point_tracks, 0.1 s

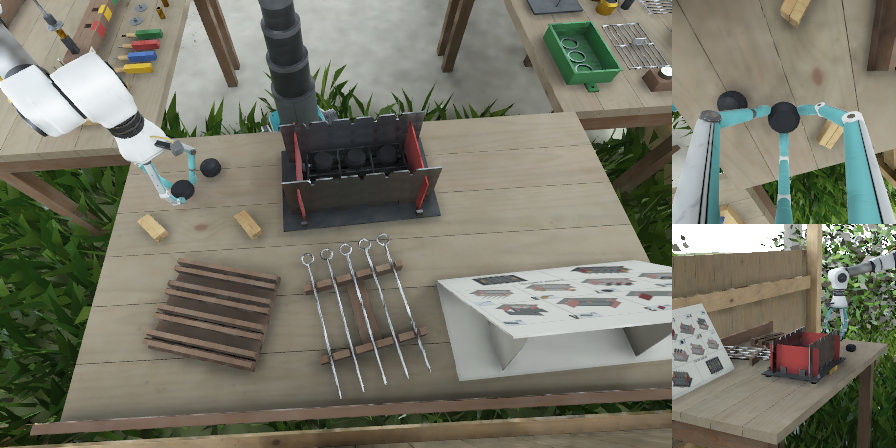R -359 -83 777, 4 44 90, -74 62 -27, 44, tips 0 -29 199, 25 14 199, -24 14 199. Base. Camera 697, -4 -45 -89
0: (152.5, 154.8, 0.669)
1: (191.7, 179.1, 0.785)
2: (167.8, 195.5, 0.768)
3: (0.000, -0.029, 0.199)
4: (0.025, 0.014, 0.199)
5: (-0.024, 0.014, 0.199)
base: (0.000, 0.000, 0.000)

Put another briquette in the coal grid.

0: (154.0, 135.8, 0.622)
1: (192.5, 166.5, 0.736)
2: (173.8, 180.5, 0.721)
3: (0.000, -0.016, 0.196)
4: (0.008, 0.005, 0.194)
5: (-0.007, 0.004, 0.194)
